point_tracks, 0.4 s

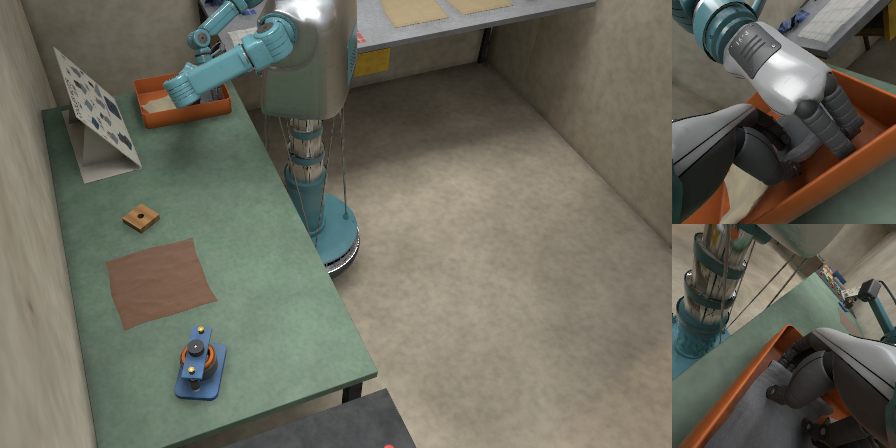R -449 -465 2432, -4 68 73, 38 69 -62, 31, tips 15 24 124, 21 71 125, 5 70 125. L -519 -448 2412, -4 68 74, 39 69 -61, 31, tips 15 -24 124, 21 -71 125, 4 -70 125. Base. Camera 1512, 3 -68 -73
0: (211.4, 71.2, 2.344)
1: (213.0, 94.7, 2.448)
2: (216.6, 102.4, 2.416)
3: (0.015, 0.024, 0.124)
4: (0.021, 0.071, 0.125)
5: (0.005, 0.070, 0.125)
10: (191.1, 74.8, 2.324)
11: (196.9, 106.2, 2.397)
12: (193.3, 98.2, 2.428)
13: (0.015, -0.024, 0.124)
14: (0.021, -0.071, 0.125)
15: (0.004, -0.070, 0.125)
base: (0.000, 0.000, 0.000)

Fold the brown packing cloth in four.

0: (211.4, 71.0, 2.344)
1: (213.0, 94.7, 2.447)
2: (216.5, 102.1, 2.417)
3: (0.015, 0.025, 0.124)
4: (0.021, 0.069, 0.125)
5: (0.004, 0.069, 0.125)
10: (191.0, 74.7, 2.324)
11: (196.7, 105.9, 2.397)
12: (193.4, 98.3, 2.427)
13: (0.015, -0.025, 0.124)
14: (0.021, -0.068, 0.125)
15: (0.004, -0.069, 0.125)
